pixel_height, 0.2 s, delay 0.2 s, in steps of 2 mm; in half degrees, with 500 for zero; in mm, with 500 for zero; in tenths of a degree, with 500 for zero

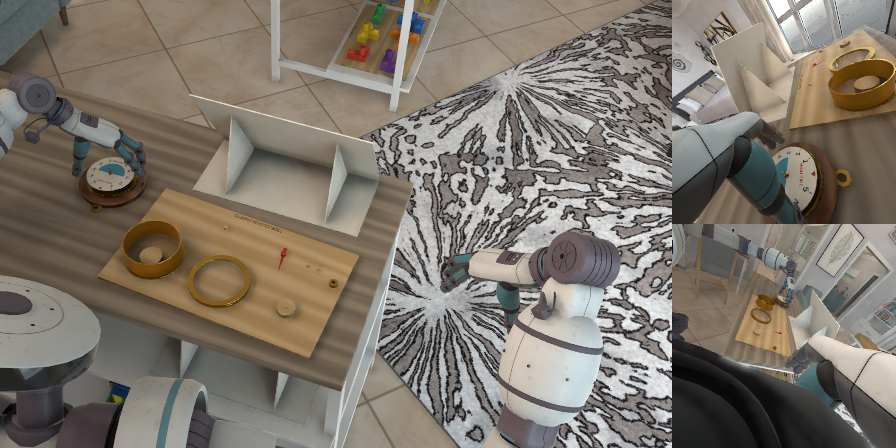R 325 1060 724, -1 100 0, -74 -1 67, 119, tips 21 -14 152, 30 130 154, 6 130 154. L -469 1227 1193, 1 100 1, -99 1 -15, 119, tips 21 13 152, 34 -129 154, 9 -130 154. Base. Camera 2143, 4 76 65, 100 -6 0

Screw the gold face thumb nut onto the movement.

Rt500500500i500500500m500500500 L107166461t500500500i500500500m500500500 B500500500
